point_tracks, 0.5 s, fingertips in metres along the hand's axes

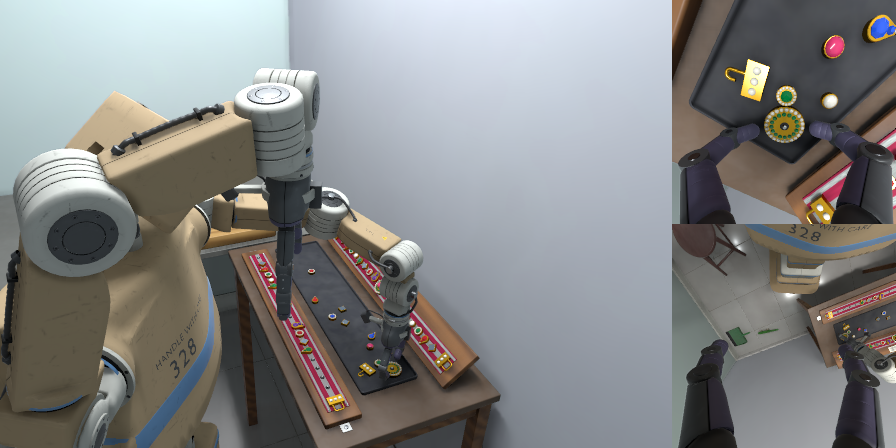R -60 66 716, -2 87 48, 4 -48 87, 126, tips 0 -74 146, 0 74 147. L 135 346 1298, -2 87 49, 46 -43 78, 54, tips 0 36 134, 0 -35 135. Base. Camera 947, 2 -87 -49
0: (287.9, 191.3, 0.658)
1: (282.8, 306.5, 0.652)
2: (295.6, 244.2, 0.780)
3 thumb: (0.000, -0.074, 0.146)
4 index: (0.000, 0.074, 0.147)
10: (394.2, 327.5, 1.240)
11: (396.3, 356.7, 1.327)
12: (384.8, 376.0, 1.270)
13 thumb: (0.000, 0.036, 0.134)
14 index: (0.000, -0.035, 0.135)
base: (0.000, 0.000, 0.000)

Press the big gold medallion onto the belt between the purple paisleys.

0: (287.8, 191.3, 0.658)
1: (282.7, 306.5, 0.652)
2: (295.4, 244.1, 0.780)
10: (393.8, 330.5, 1.244)
11: (394.9, 361.0, 1.326)
12: (385.5, 376.9, 1.279)
13 thumb: (0.000, 0.030, 0.130)
14 index: (0.000, -0.026, 0.130)
